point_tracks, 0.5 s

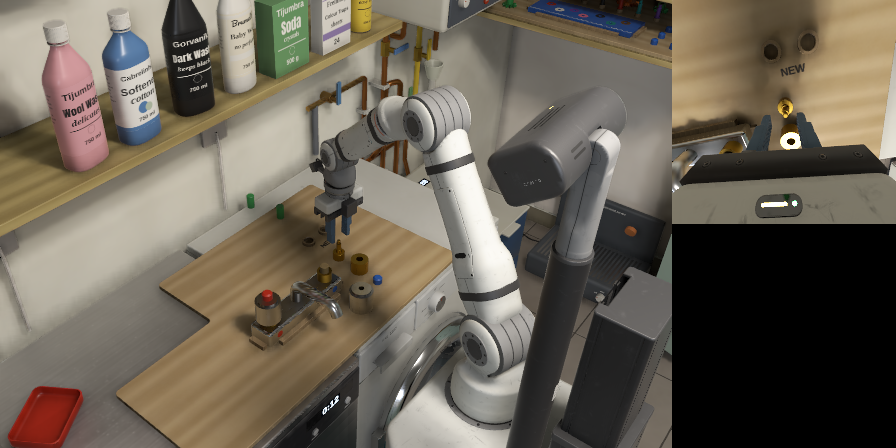R 6 22 1718, -1 79 62, 74 -41 54, 36. Base. Camera 1147, 0 -80 -61
0: (338.1, 190.9, 1.644)
1: (328.6, 237.4, 1.703)
2: (346.0, 227.5, 1.733)
base: (0.000, 0.000, 0.000)

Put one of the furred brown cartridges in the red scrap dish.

0: (335.6, 202.3, 1.549)
1: (318.6, 243.3, 1.625)
2: (338.1, 234.4, 1.650)
